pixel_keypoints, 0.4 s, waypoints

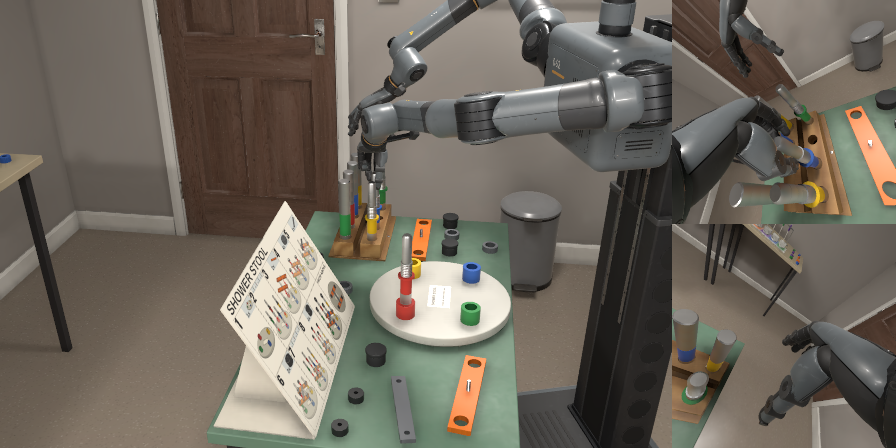R 101 -259 1971, 2 88 47, -93 -15 33, 96, tips 17 -13 122, 29 106 123, 6 107 125, -18 107 121. L 103 -115 1796, 3 89 46, 16 45 -88, 36, tips 16 -20 124, 26 -73 124, 6 -73 124, -13 -41 66. Base. Camera 916, -3 -89 -46

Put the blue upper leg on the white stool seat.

L538366500540436503537427497t500492500i500507500m500507500r500500500 B500500500
